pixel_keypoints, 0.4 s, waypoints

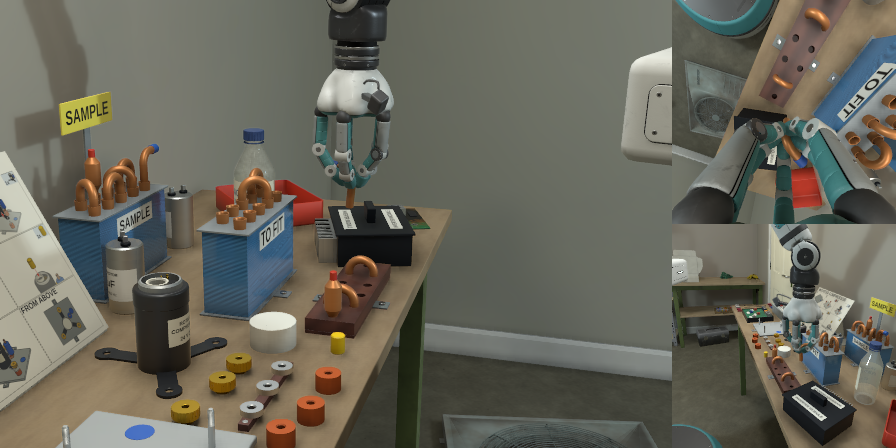R 25 -64 1145, -1 96 29, -78 -19 60, 8, tips 0 -7 146, 9 -1 146, 8 12 144, -9 12 144, -10 -2 147. Base. Camera 414, 1 -96 -29

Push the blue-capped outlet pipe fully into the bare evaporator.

R495236486496372485491368486t500514491i480505486m490488491r509488491l523504485 B500500500
